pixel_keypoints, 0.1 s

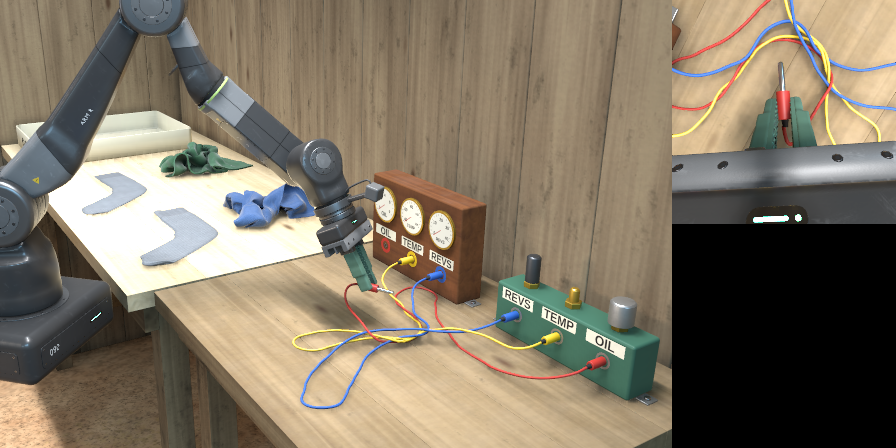R 54 99 1303, 40 91 14, -41 31 -86, 12. Base. Camera 1474, 0 -94 -34

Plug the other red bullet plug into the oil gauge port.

R497477533526562535524569543 B500500500
